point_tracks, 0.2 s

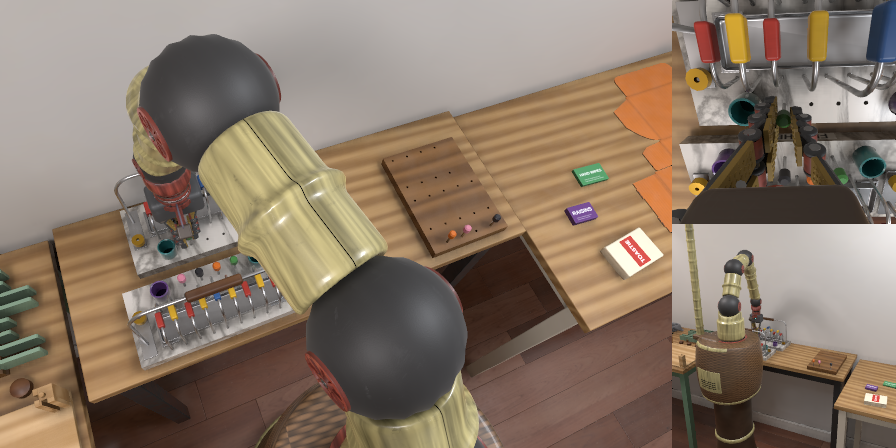R -307 20 1027, -12 45 89, 91 -32 28, 13. Base. Camera 1005, 10 -45 -89
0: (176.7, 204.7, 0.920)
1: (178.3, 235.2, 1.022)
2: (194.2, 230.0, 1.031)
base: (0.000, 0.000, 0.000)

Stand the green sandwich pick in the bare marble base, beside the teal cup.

0: (177.7, 206.3, 0.924)
1: (176.0, 237.3, 1.024)
2: (197.2, 230.5, 1.037)
